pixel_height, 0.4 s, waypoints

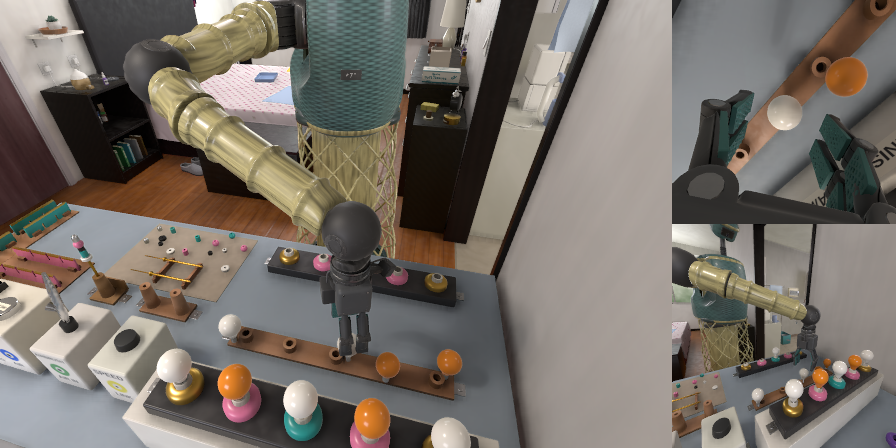R 21 541 390, 0 100 0, 17 0 -98, 72. Camera 656, 0 61 79, 100 1 0

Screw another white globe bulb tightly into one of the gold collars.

R348347050500498500500
